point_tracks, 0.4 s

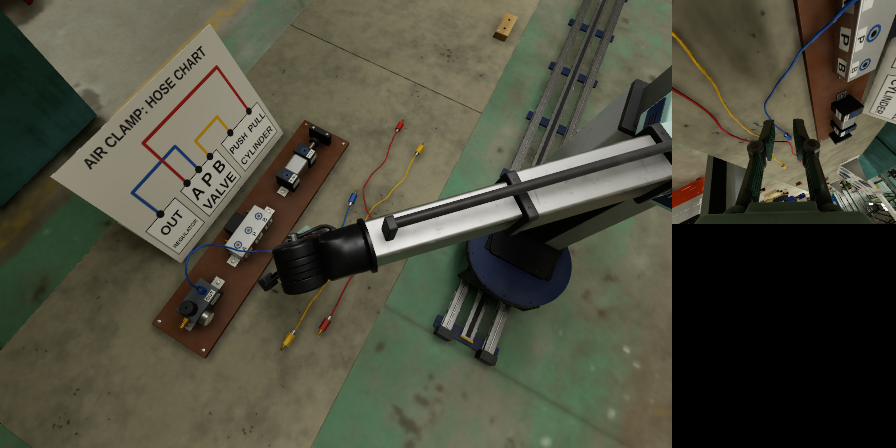R -48 35 733, 2 -11 99, -65 -76 -7, 24. Base. Camera 793, 4 -36 -93
0: (306.5, 250.0, 0.614)
1: (318.9, 247.4, 0.735)
2: (305.3, 231.8, 0.732)
base: (0.000, 0.000, 0.000)

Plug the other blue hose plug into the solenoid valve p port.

0: (322.3, 232.6, 0.649)
1: (340.4, 223.3, 0.765)
2: (323.4, 212.8, 0.764)
